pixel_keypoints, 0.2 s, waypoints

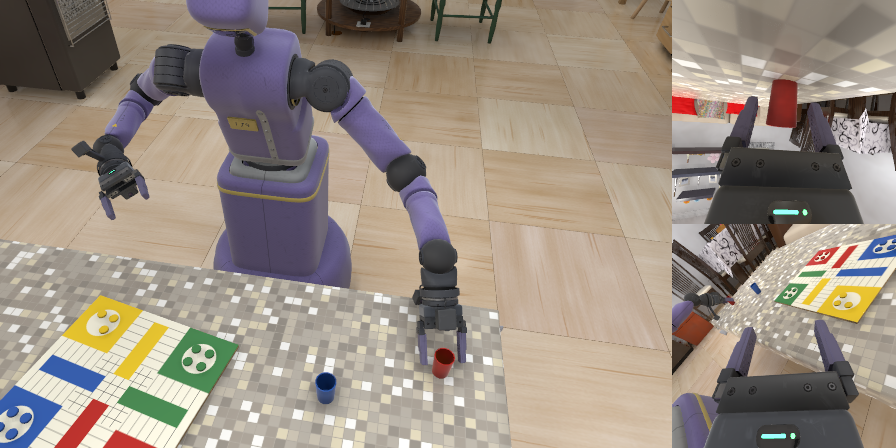R -424 -42 987, 47 69 -55, -85 53 -6, 68. L 190 237 866, 4 100 -4, 100 -4 7, 58. Camera 1252, 2 -73 -68

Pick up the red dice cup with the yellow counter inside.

R279413500 L602606499626705499584709499
